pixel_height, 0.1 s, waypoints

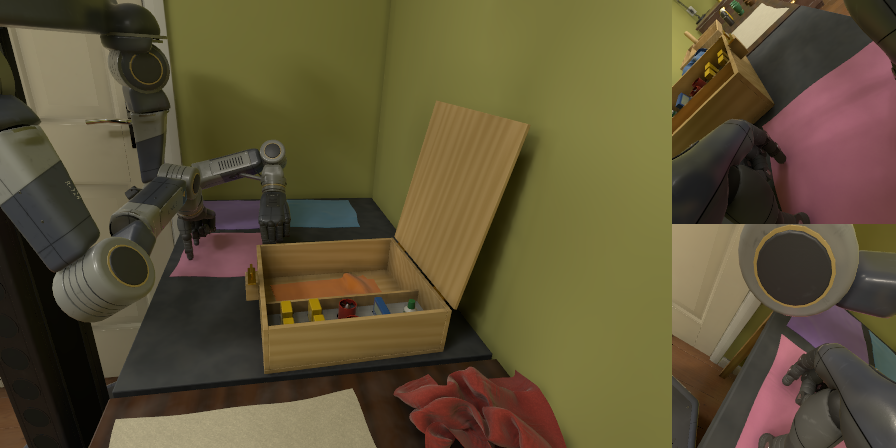R -331 454 849, 0 100 0, -13 0 99, 39, tips 15 9 124, 15 82 126, 6 43 74, -10 41 66, -22 39 60. L -149 454 869, 0 100 -1, -13 1 99, 40, tips 15 -6 124, 15 -80 125, 6 -44 74, -10 -40 66, -22 -39 59. Base. Camera 469, 2 40 92, 100 -5 0

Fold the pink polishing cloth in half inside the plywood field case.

R193247013500500500496t500501500i500495500m500500500r500500500l500500500 L267246013500499501473t501480499i502518497m500500498r500500497l501500497 B500500500
